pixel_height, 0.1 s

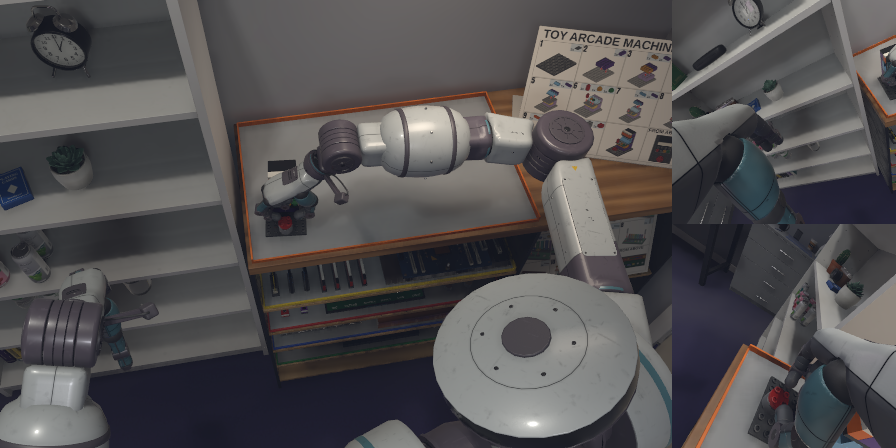R -112 1128 765, -1 100 4, -100 -1 -5, 14, tips 24 34 133, 26 83 135, 9 54 93. L -370 908 406, 0 100 0, 47 0 -88, 119, tips 21 14 152, 30 -130 154, 6 -130 154. Camera 1183, 0 83 55, 100 0 0

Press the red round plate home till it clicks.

R291215058505500492501t500500500i500500500m500500500 L110322274
